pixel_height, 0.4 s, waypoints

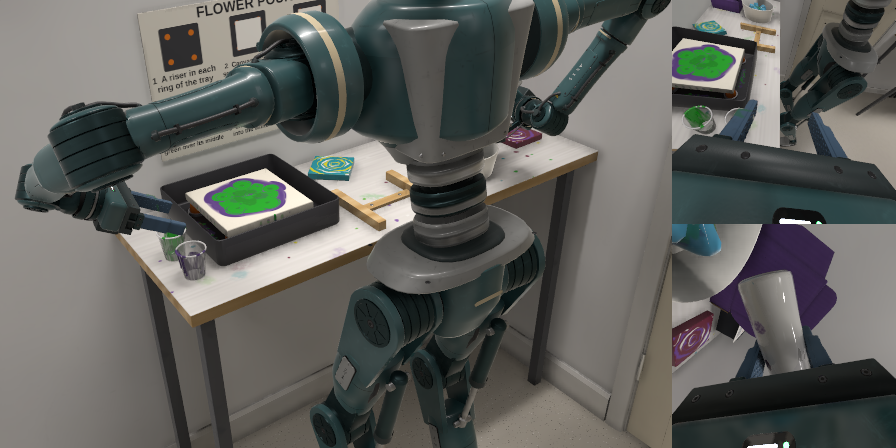R 349 592 1579, -41 10 90, -67 -70 -23, 47. L -291 568 1006, 77 49 40, 46 1 -89, 72. Base. Camera 758, -1 51 86, 100 3 0

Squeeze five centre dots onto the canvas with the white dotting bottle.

R441099179466471552498 L169216190500500499500
